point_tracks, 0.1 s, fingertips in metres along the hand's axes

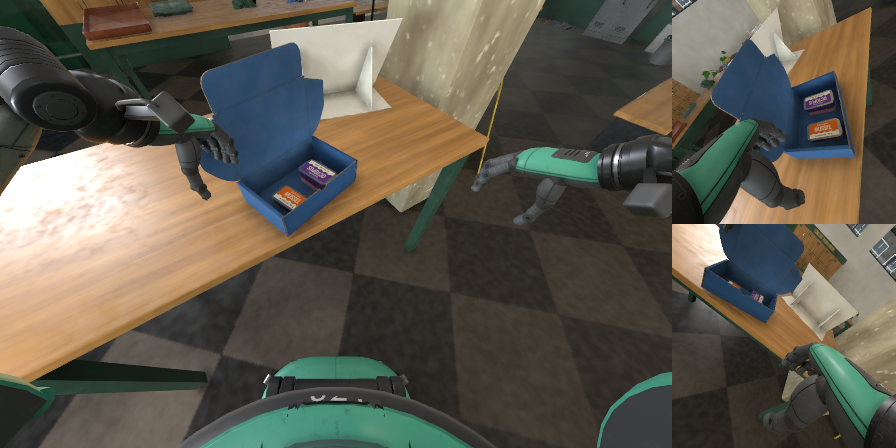R 303 -43 415, -8 49 87, -57 -74 36, 76, tips 15 1 124, 21 92 125, 4 93 126, -13 92 121, -27 94 107. L -213 -91 405, 1 57 82, -23 80 -55, 76, tips 15 -1 124, 21 -92 125, 4 -92 125, -13 -93 122, -28 -94 107. Base. Head 0 46. Camera 1264, 0 -58 -81
0: (560.0, 150.2, 0.311)
1: (521.2, 219.0, 0.398)
2: (477.7, 182.6, 0.433)
3 thumb: (0.015, 0.001, 0.124)
4 index: (0.021, 0.092, 0.125)
5 middle: (0.004, 0.093, 0.126)
6 ring: (-0.013, 0.092, 0.121)
7 little: (-0.027, 0.094, 0.107)
10: (178.6, 107.1, 0.307)
11: (202.7, 192.4, 0.379)
12: (230.4, 156.0, 0.432)
13 thumb: (0.015, -0.001, 0.124)
14 index: (0.021, -0.092, 0.125)
15 middle: (0.004, -0.092, 0.125)
16 ring: (-0.013, -0.093, 0.122)
17 little: (-0.028, -0.094, 0.107)
base: (0.000, 0.000, 0.000)
head: (-0.001, 0.801)

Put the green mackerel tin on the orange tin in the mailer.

0: (560.1, 150.1, 0.311)
1: (521.3, 219.1, 0.397)
2: (477.7, 182.6, 0.432)
3 thumb: (0.015, 0.000, 0.124)
7 little: (-0.027, 0.094, 0.108)
10: (127.6, 101.1, 0.279)
11: (168.4, 195.2, 0.349)
12: (194.5, 155.4, 0.405)
13 thumb: (0.015, 0.000, 0.124)
14 index: (0.021, -0.093, 0.125)
16 ring: (-0.012, -0.093, 0.122)
17 little: (-0.028, -0.095, 0.107)
